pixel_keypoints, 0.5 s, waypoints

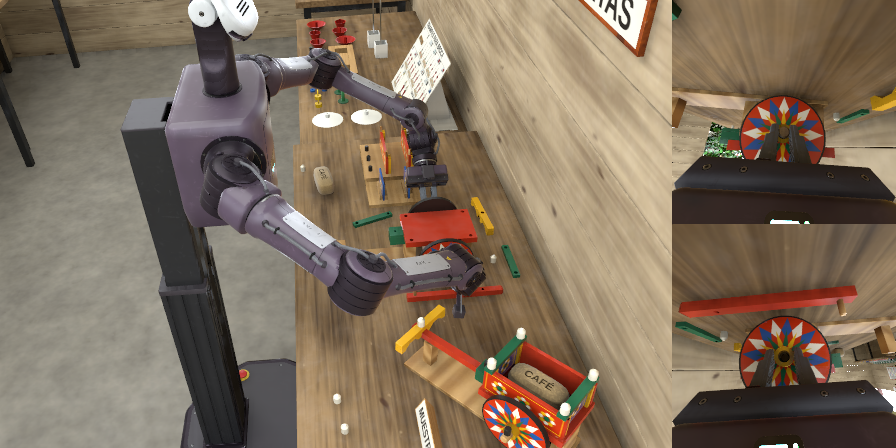R 272 104 1571, -2 -3 100, -100 8 -1, 27. L 258 -39 1757, 7 96 -27, 100 -7 1, 15. Base. Camera 1153, -5 -78 -62

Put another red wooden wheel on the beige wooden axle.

R618566504613558504605559504 L588416500596476500589478500 B500500500
